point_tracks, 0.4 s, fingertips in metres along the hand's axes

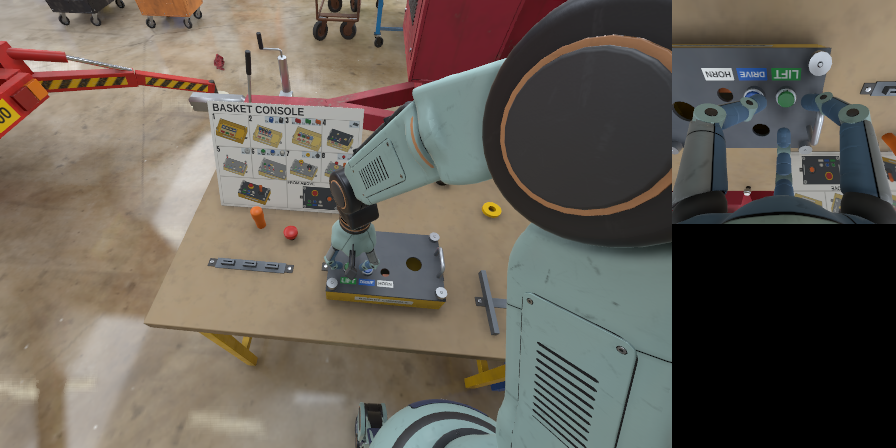R 36 82 667, 0 57 82, -82 -48 33, 45, tips 0 -31 146, 27 15 147, -27 15 146. Base. Camera 701, 0 -57 -82
0: (353.0, 229.9, 0.568)
1: (362.2, 265.5, 0.656)
2: (338.8, 251.0, 0.677)
3 thumb: (0.000, -0.031, 0.146)
4 index: (0.027, 0.015, 0.147)
5 middle: (-0.027, 0.015, 0.146)
base: (0.000, 0.000, 0.000)

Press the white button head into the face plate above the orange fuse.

0: (375.6, 200.3, 0.590)
1: (382.4, 236.0, 0.683)
2: (357.5, 223.6, 0.701)
3 thumb: (0.000, -0.032, 0.147)
4 index: (0.028, 0.016, 0.147)
5 middle: (-0.028, 0.016, 0.147)
